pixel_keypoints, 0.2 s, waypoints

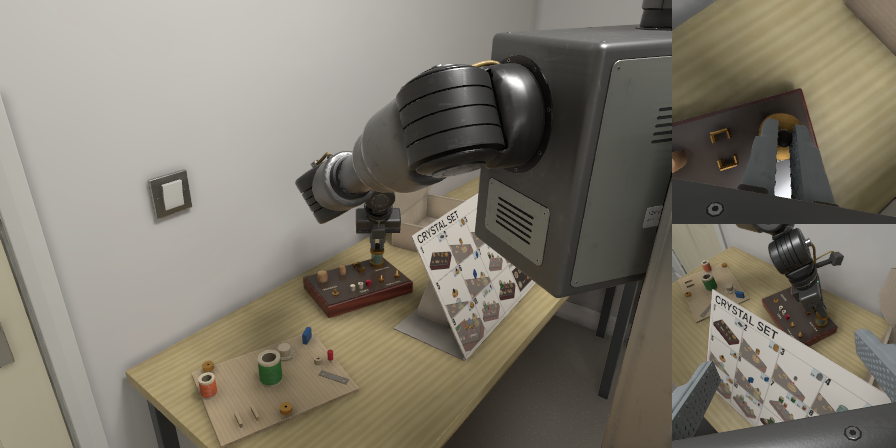R 412 -181 1099, -82 51 24, -8 -53 84, 110. L 110 53 1328, 4 64 77, 100 -2 -4, 12. Base. Camera 709, -3 -91 -42

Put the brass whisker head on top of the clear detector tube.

R736330500 L541488503544532503535532503
